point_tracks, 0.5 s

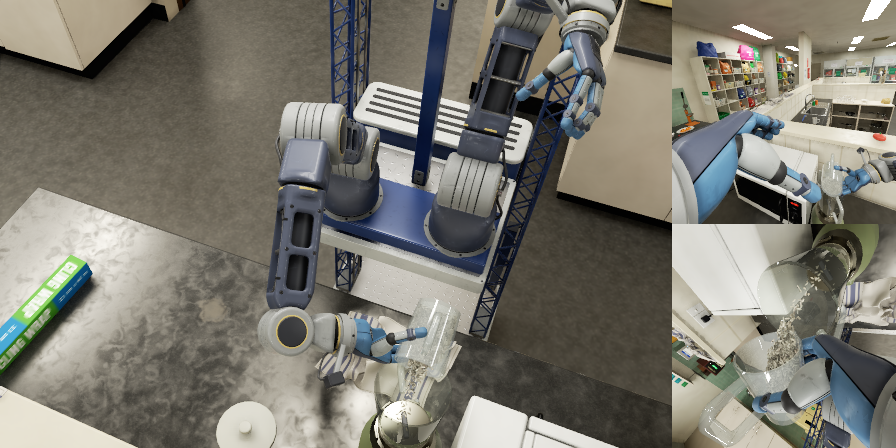R 136 180 975, 95 -22 -21, 30 50 81, 66, tips 14 2 104, 17 81 105, 3 80 105, -11 78 102. L 288 -158 869, -63 75 22, -39 -55 74, 81, tips 13 10 103, 18 -89 104, 3 -89 105, -11 -90 102. Camera 2234, -1 -61 -79
0: (348.9, 354.0, 1.000)
1: (418.3, 330.1, 0.940)
2: (428.4, 349.6, 1.010)
3: (0.014, 0.002, 0.104)
4: (0.017, 0.081, 0.105)
5: (0.003, 0.080, 0.105)
6: (-0.011, 0.078, 0.102)
10: (607.6, 37.1, 0.843)
11: (522.0, 93.4, 0.906)
12: (568.9, 123.6, 0.832)
13: (0.013, 0.010, 0.103)
14: (0.018, -0.089, 0.104)
15: (0.003, -0.089, 0.105)
16: (-0.011, -0.090, 0.102)

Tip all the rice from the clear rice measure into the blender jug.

0: (347.9, 359.3, 1.003)
1: (415.1, 343.0, 0.935)
2: (426.8, 350.7, 0.997)
3: (0.017, 0.051, 0.090)
4: (0.017, 0.050, 0.103)
5: (0.003, 0.063, 0.103)
6: (-0.011, 0.071, 0.102)
10: (607.6, 37.0, 0.844)
11: (522.0, 93.3, 0.907)
12: (568.9, 123.5, 0.832)
